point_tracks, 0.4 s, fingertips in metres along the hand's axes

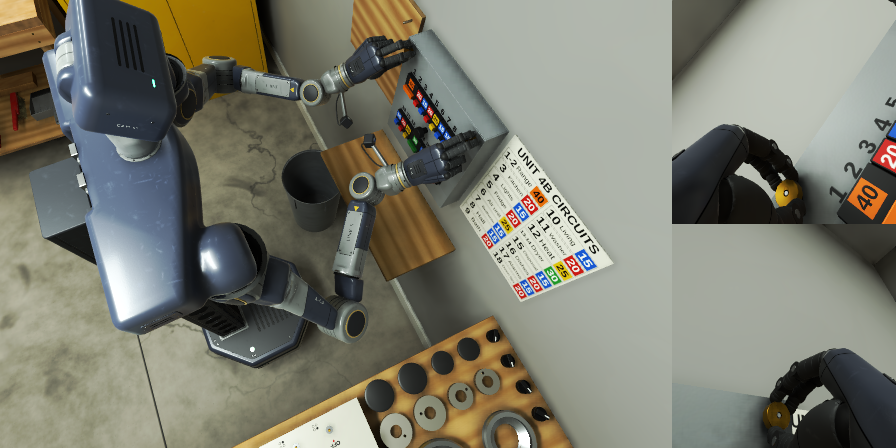R 277 -173 801, 91 -38 18, 19 -1 -98, 18, tips 14 34 123, 26 68 125, 7 66 125, -10 43 56, -22 42 51. L 164 -401 893, 91 -38 19, -20 1 98, 17, tips 20 -35 123, 25 -66 126, 5 -67 125, -10 -42 56, -22 -42 51. Base. Camera 1989, 3 -39 -92
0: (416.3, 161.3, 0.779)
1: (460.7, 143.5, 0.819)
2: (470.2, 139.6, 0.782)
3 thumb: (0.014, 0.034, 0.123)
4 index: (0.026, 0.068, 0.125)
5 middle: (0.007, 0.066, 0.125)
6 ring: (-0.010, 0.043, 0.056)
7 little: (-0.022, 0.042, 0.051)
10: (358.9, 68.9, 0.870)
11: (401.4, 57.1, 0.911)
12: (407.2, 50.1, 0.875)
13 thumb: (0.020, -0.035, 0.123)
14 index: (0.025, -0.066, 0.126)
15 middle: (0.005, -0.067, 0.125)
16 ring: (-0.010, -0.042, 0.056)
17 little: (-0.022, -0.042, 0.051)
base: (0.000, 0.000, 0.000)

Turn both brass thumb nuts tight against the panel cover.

0: (416.4, 161.1, 0.778)
1: (462.5, 142.8, 0.812)
2: (468.4, 140.4, 0.789)
3 thumb: (0.015, 0.039, 0.121)
4 index: (0.024, 0.063, 0.124)
5 middle: (0.006, 0.062, 0.124)
7 little: (-0.021, 0.042, 0.050)
10: (359.5, 68.8, 0.869)
11: (403.0, 56.1, 0.903)
12: (406.6, 52.0, 0.882)
13 thumb: (0.017, -0.039, 0.122)
14 index: (0.024, -0.061, 0.124)
15 middle: (0.005, -0.063, 0.123)
16 ring: (-0.011, -0.042, 0.056)
17 little: (-0.021, -0.041, 0.052)
